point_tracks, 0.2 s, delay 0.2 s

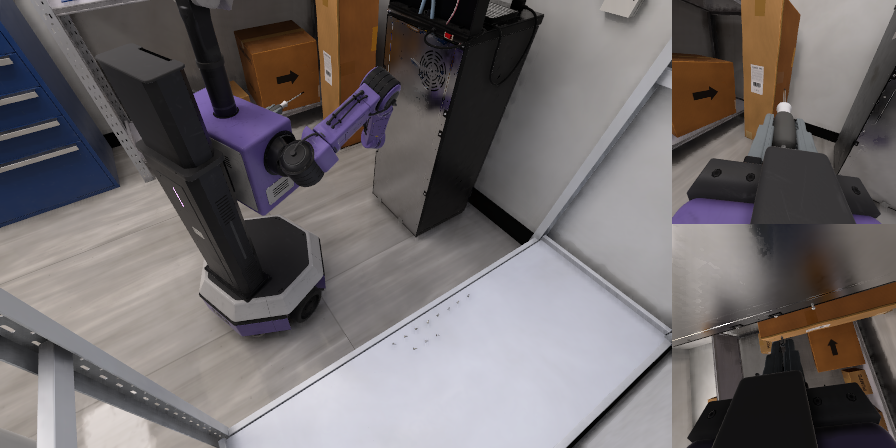R 163 -487 1326, 12 -79 60, -9 59 80, 7. L -267 -512 1443, 60 -62 51, 80 47 -37, 29. Base. Camera 1312, -3 -65 -76
0: (373.1, 122.5, 1.254)
1: (375.0, 102.0, 1.315)
2: (373.8, 107.7, 1.336)
10: (256.1, 121.0, 1.382)
11: (279.5, 110.7, 1.434)
12: (271.4, 106.9, 1.452)
base: (0.000, 0.000, 0.000)

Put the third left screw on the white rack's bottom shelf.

0: (382.8, 148.6, 1.230)
1: (382.1, 132.7, 1.315)
2: (381.3, 137.3, 1.328)
10: (256.1, 121.0, 1.382)
11: (278.7, 110.2, 1.435)
12: (272.2, 107.2, 1.450)
